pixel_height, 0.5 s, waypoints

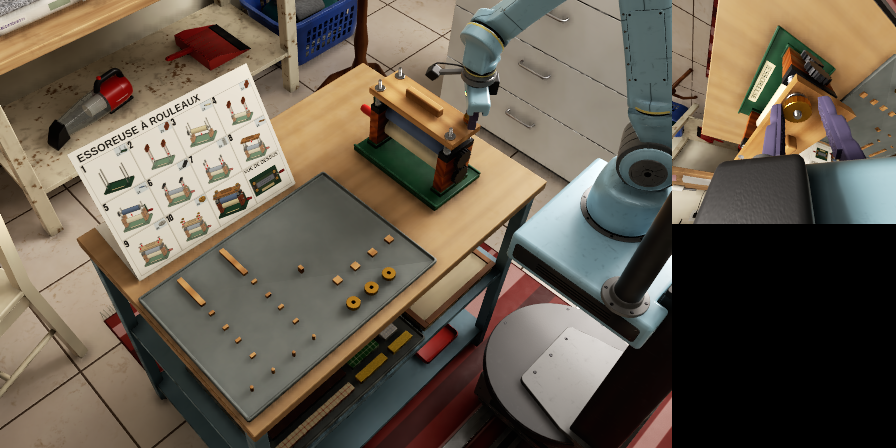R 291 959 1076, 0 100 0, -6 0 -100, 35. Base. Camera 1168, 0 78 62, 100 0 0

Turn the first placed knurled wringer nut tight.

R469109210500488500502 B500500500
